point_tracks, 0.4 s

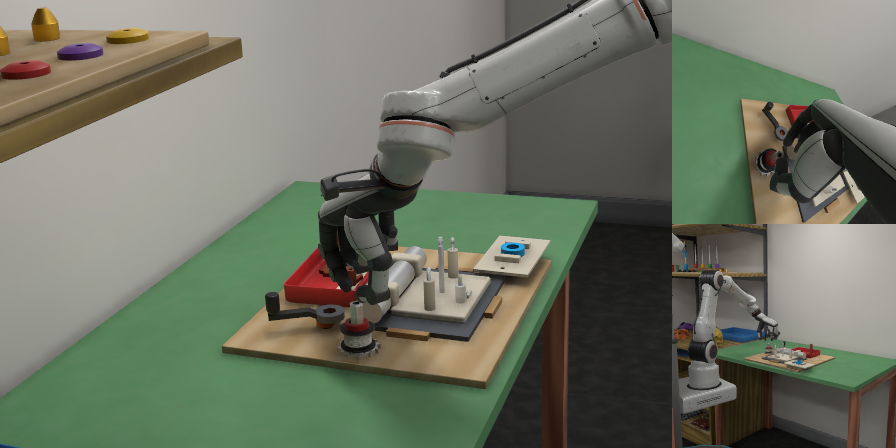R 28 98 1391, 7 94 34, -49 -27 83, 12, tips 24 43 154, 25 91 156, 9 61 105, -14 57 94, -30 55 84. Base. Camera 659, -6 -94 -34
0: (350.4, 211.4, 1.351)
1: (362.3, 299.8, 1.378)
2: (350.2, 292.0, 1.405)
3: (0.024, 0.043, 0.154)
4: (0.025, 0.091, 0.156)
5: (0.009, 0.061, 0.105)
6: (-0.014, 0.057, 0.094)
7: (-0.030, 0.055, 0.084)
base: (0.000, 0.000, 0.000)

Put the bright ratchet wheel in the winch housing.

0: (352.0, 216.1, 1.353)
1: (363.3, 304.1, 1.380)
2: (351.3, 296.3, 1.407)
3: (0.025, 0.043, 0.154)
4: (0.025, 0.090, 0.156)
5: (0.009, 0.061, 0.104)
